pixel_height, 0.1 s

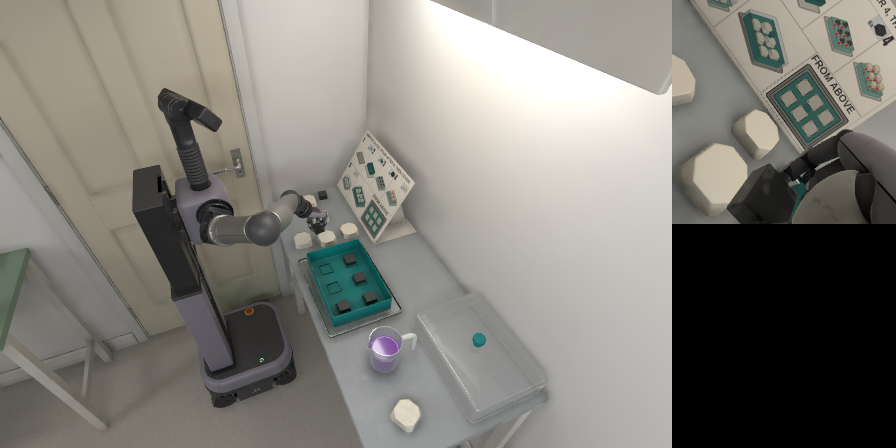R -96 983 1045, 0 100 0, 90 0 44, 21, tips 13 16 105, 13 61 106, 5 37 53, -8 36 47. Base. Camera 1099, -2 68 73, 100 3 0

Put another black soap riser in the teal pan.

R321240109500505500485t501515497i502485497m500500500r500500500 B500500500
